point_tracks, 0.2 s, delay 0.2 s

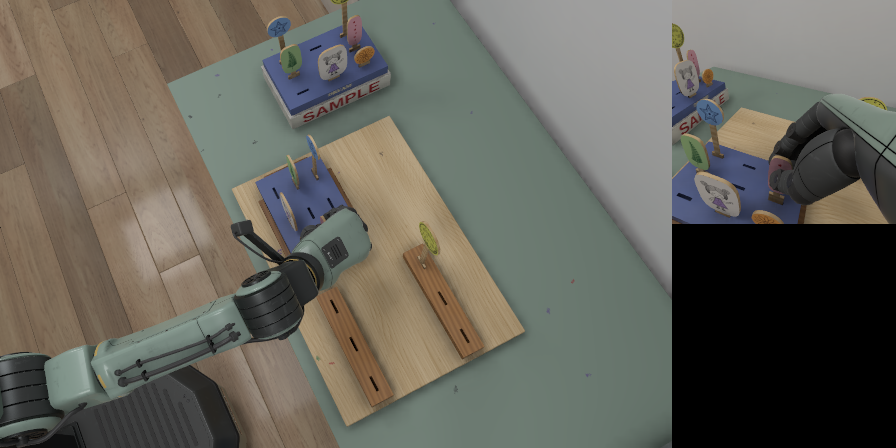R -15 5 1000, -13 -10 99, 89 -46 7, 1, tips 19 45 148, 31 65 150, 8 64 150, -14 50 71. Camera 1846, -4 -37 -93
0: (335.5, 234.8, 0.882)
1: (320.1, 228.7, 0.999)
2: (331.3, 222.9, 1.001)
3: (0.019, 0.045, 0.148)
4: (0.031, 0.065, 0.150)
5: (0.008, 0.064, 0.150)
6: (-0.014, 0.050, 0.071)

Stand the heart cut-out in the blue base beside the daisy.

0: (335.6, 235.0, 0.884)
1: (320.3, 228.8, 1.001)
2: (331.3, 223.1, 1.003)
3: (0.020, 0.049, 0.147)
4: (0.030, 0.063, 0.149)
5: (0.008, 0.061, 0.149)
